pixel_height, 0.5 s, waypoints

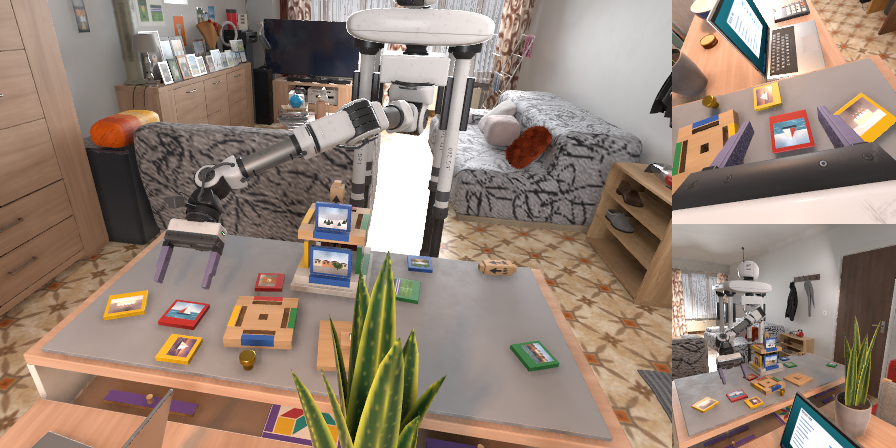R -291 477 666, -13 63 -77, -99 1 17, 90. Base. Camera 568, 1 46 89, 100 -3 0

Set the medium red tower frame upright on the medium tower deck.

R185304028497501501500 B500500500
